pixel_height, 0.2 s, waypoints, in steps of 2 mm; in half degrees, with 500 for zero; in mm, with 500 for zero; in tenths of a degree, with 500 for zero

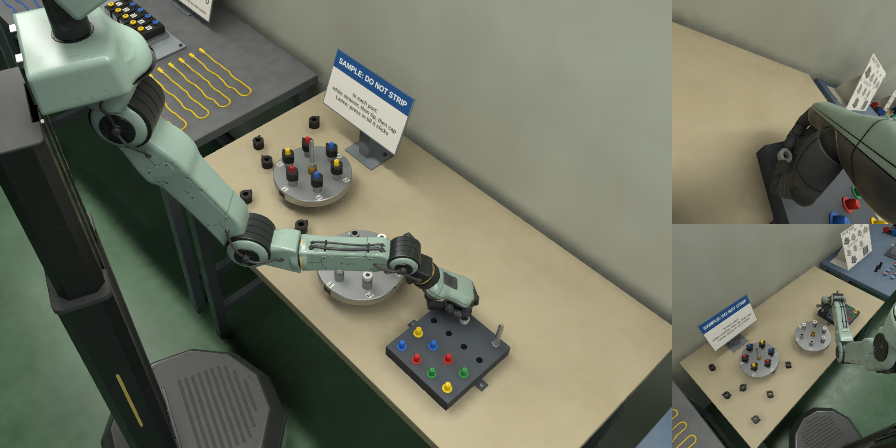R 276 1434 969, 2 100 0, 100 -2 -8, 10, tips 22 34 128, 24 75 130, 8 53 89, -13 48 79. Base. Camera 2328, 0 75 66, 100 0 0

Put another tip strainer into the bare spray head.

R450305455500500500490t500504499i500496499m500500493r500500495 B500500499
